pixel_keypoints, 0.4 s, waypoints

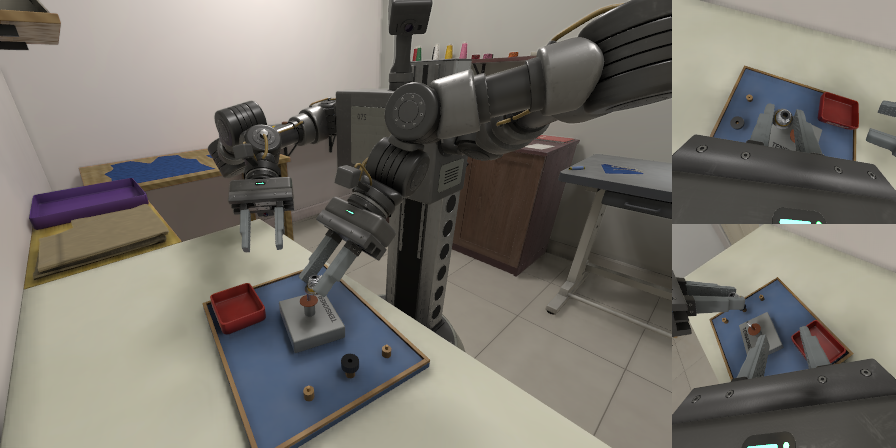R -125 32 541, 11 87 -47, -99 8 -9, 44. L -29 81 454, -59 80 -12, -59 -32 74, 28. Camera 388, -3 -91 -42

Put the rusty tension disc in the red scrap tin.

R466474418491568410450574409 L556517345491622340511649338
